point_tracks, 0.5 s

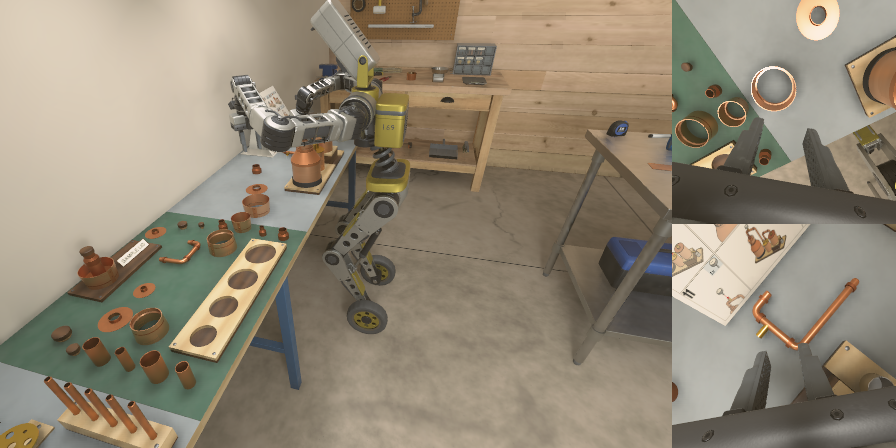R -191 -477 1708, -25 54 81, 80 -36 48, 31. L -303 -280 1217, 1 82 57, 85 -31 42, 43. Base. Camera 720, -2 -82 -57
0: (301.2, 109.8, 1.611)
1: (293.0, 130.0, 1.696)
2: (301.5, 127.7, 1.720)
10: (245.5, 112.1, 1.149)
11: (259.4, 143.8, 1.230)
12: (242.5, 147.5, 1.204)
base: (0.000, 0.000, 0.000)

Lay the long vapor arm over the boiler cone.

0: (298.1, 123.4, 1.655)
1: (295.7, 135.1, 1.772)
2: (305.4, 134.8, 1.772)
10: (245.5, 111.8, 1.148)
11: (259.4, 143.6, 1.230)
12: (242.5, 147.3, 1.203)
